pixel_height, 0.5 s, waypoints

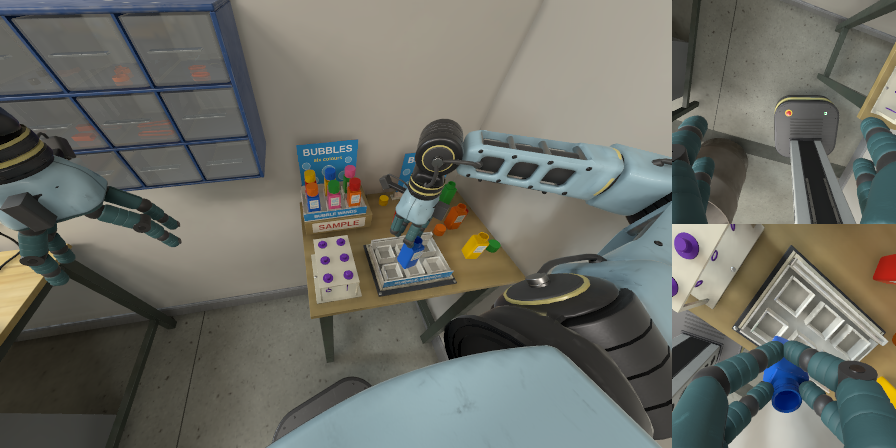R 164 408 319, 1 100 0, 66 -1 75, 0, tips 19 -7 130, 19 6 131, -19 20 131, -19 -16 131. L -306 260 181, 0 100 0, 89 0 46, 112, tips 19 66 131, 19 -66 131, -19 -66 131, -19 66 131. Base. Camera 576, 0 76 65, 100 0 0

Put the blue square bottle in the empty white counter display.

R393245136500502502500t500502499i500497498m500496499r500503499 L118246316500500500500 B500500500
